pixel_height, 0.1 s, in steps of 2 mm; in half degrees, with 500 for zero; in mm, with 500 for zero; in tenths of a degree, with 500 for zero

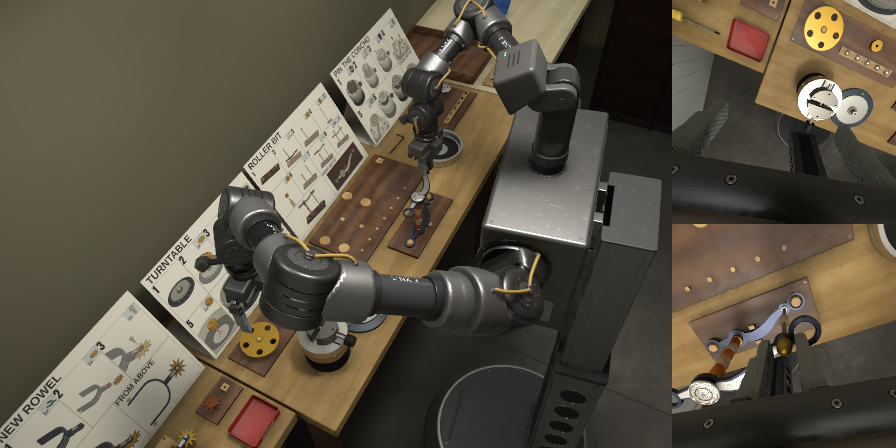R 117 1237 1271, 0 100 0, 61 0 79, 24. L -282 1030 700, 0 100 0, 36 0 93, 110. Base. Camera 2261, -9 75 66, 99 12 0

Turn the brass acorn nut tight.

R425167512500441500500 L258302615 B500500500
